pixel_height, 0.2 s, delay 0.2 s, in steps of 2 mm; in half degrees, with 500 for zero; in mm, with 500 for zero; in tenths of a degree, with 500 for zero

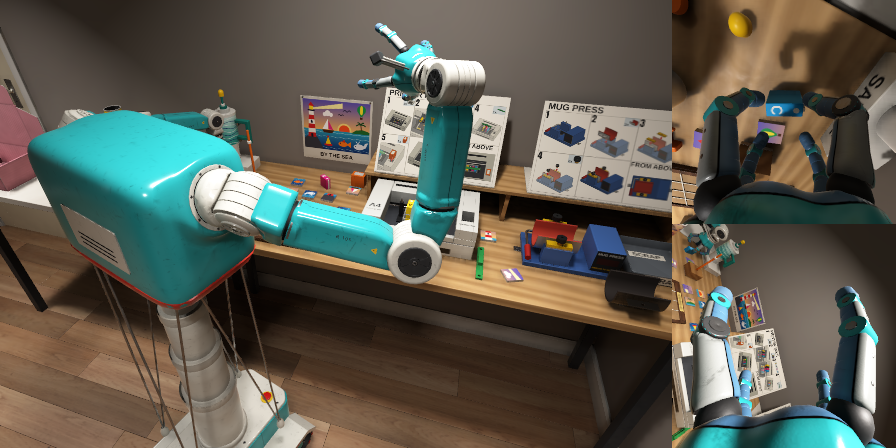R 111 209 827, -31 10 94, 85 -41 33, 126, tips 0 -73 123, 72 0 123, 0 72 123, -72 0 123. L -475 771 1457, -2 100 -1, -74 -1 67, 58, tips 0 35 123, 36 0 124, 0 -36 123, -36 0 123. Base. Camera 1665, -1 58 81, 100 1 0

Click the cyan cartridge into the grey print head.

R393063728500500500500i500500500 L221175433501501499492t500496500i495500499m500505500r505500500 B500500500
